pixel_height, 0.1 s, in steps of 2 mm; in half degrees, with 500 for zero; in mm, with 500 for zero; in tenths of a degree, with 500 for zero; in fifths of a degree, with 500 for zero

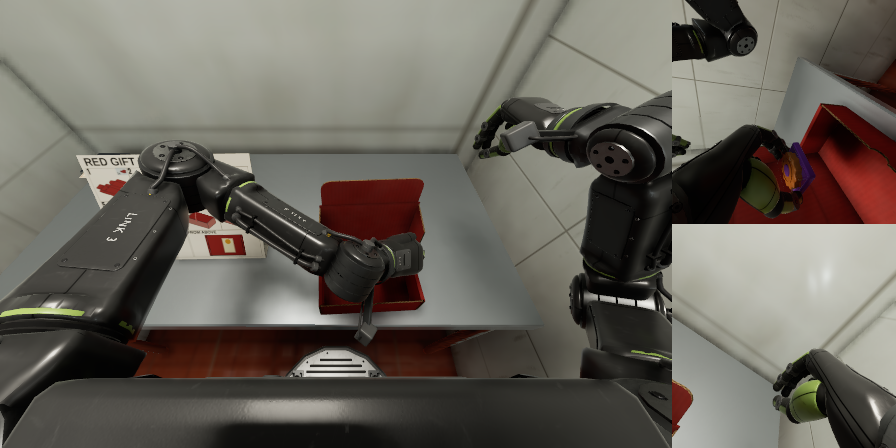R 279 255 365, -1 91 42, 0 -42 91, 3, tips 15 38 125, 24 56 126, 6 55 126, -10 40 66, -21 39 59. L 122 445 239, -3 79 61, -100 -2 -3, 53, tips 15 -12 124, 23 -79 125, 7 -79 125, -10 -42 56, -22 -42 51. Base. Head 0 54. Camera 1405, 0 81 59, 100 0 0

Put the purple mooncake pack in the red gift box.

R484147575t500500500i500499499m500500500r500500500l500500499 L389262457501499498485t501479497i499511499m499512497r500500500l501501500 B500500500
